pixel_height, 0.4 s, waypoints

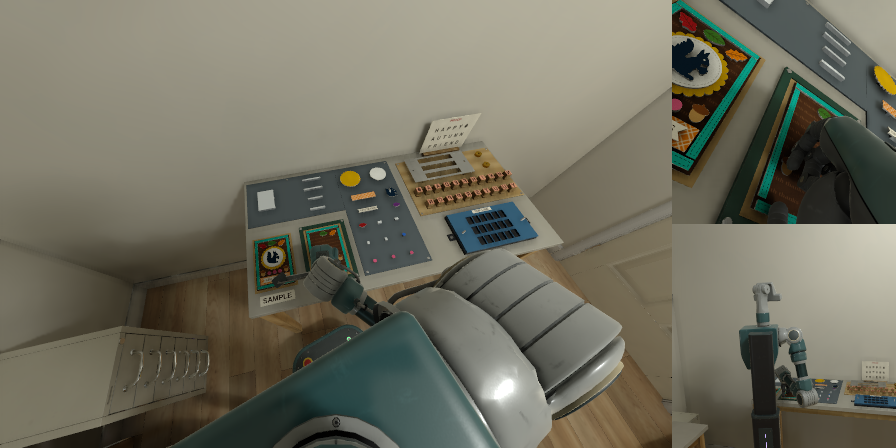R -49 664 217, 1 100 -8, -13 8 99, 19, tips 17 23 107, 17 70 106, 6 44 74, -10 41 65, -22 39 59. Base. Head -28 60. Camera 667, 0 87 49, 100 0 0

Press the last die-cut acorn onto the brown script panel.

R319269002499500500501t500500500i499501503m500500500r500499500l500500500 B500500500
